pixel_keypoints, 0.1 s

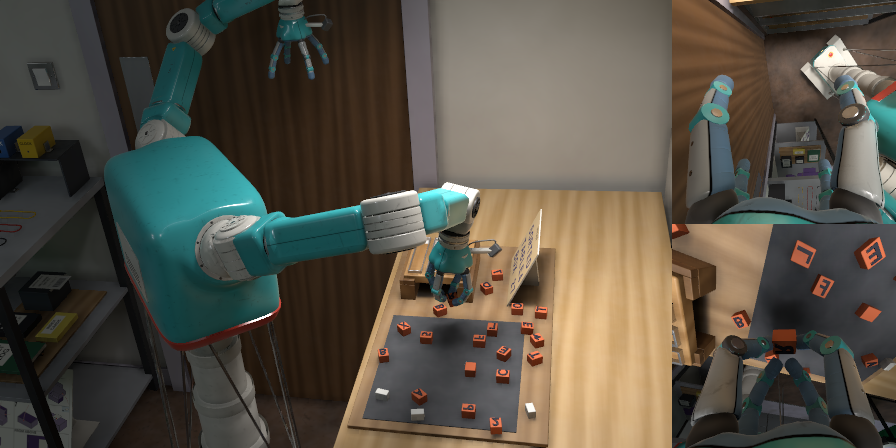R 223 146 1681, -4 87 49, -62 36 -69, 20, tips 0 -22 123, 23 0 123, 0 11 118, -12 0 118. L -91 -386 2042, 11 86 50, 44 41 -80, 126, tips 0 73 123, 73 0 123, 0 -73 123, -73 0 123. Base. Camera 1092, -11 -86 -50

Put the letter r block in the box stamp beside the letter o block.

R615489537611563527610572530t500509496i488500495m500500500r500500500 L456194500 B500500500
